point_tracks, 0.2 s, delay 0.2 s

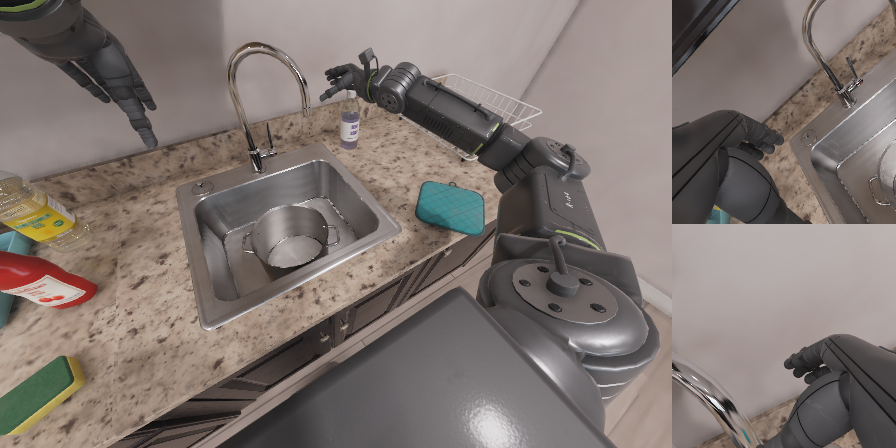R -24 -346 560, -91 9 41, 13 -87 47, 81, tips 13 -10 103, 18 89 104, 3 90 105, -11 90 102, -24 88 86. L -235 -130 278, 0 62 79, 50 68 -54, 81, tips 13 10 103, 18 -89 104, 3 -90 105, -11 -90 102, -24 -88 86. Camera 674, 0 -62 -79
0: (372.2, 66.2, 0.511)
1: (322.3, 96.7, 0.537)
2: (328.2, 73.3, 0.584)
3: (0.013, -0.010, 0.103)
4: (0.018, 0.089, 0.104)
5: (0.003, 0.090, 0.105)
6: (-0.011, 0.090, 0.102)
7: (-0.024, 0.088, 0.086)
10: (48.4, -26.3, 0.184)
11: (147.5, 137.5, 0.251)
12: (144.0, 102.1, 0.305)
13: (0.013, 0.010, 0.103)
14: (0.018, -0.089, 0.104)
15: (0.003, -0.090, 0.105)
16: (-0.011, -0.090, 0.102)
17: (-0.024, -0.088, 0.086)

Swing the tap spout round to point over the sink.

0: (366.8, 74.5, 0.525)
1: (316.5, 99.3, 0.537)
2: (323.9, 82.4, 0.597)
10: (48.3, -26.0, 0.184)
11: (147.5, 137.6, 0.251)
12: (144.0, 102.3, 0.305)
